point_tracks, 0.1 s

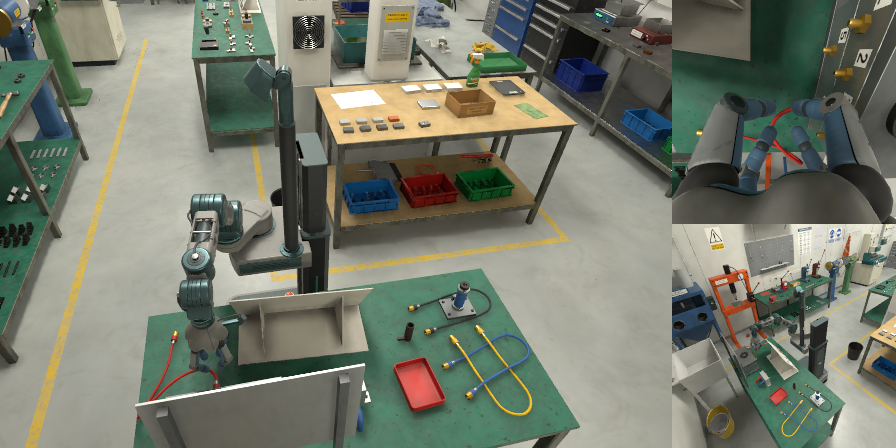R -345 378 1247, -2 80 60, -47 52 -71, 36, tips 0 -27 157, 27 0 157, 0 28 157, -28 0 158. Base. Camera 1271, 4 -75 -66
0: (204.7, 330.2, 1.175)
1: (218.0, 351.2, 1.267)
2: (204.5, 366.1, 1.227)
3: (0.000, -0.027, 0.157)
4: (0.027, 0.000, 0.157)
5: (0.000, 0.028, 0.157)
6: (-0.028, 0.000, 0.158)
base: (0.000, 0.000, 0.000)

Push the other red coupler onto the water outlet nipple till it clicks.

0: (199.1, 320.2, 1.171)
1: (211.6, 341.2, 1.264)
2: (201.0, 357.0, 1.222)
6: (-0.027, 0.000, 0.157)
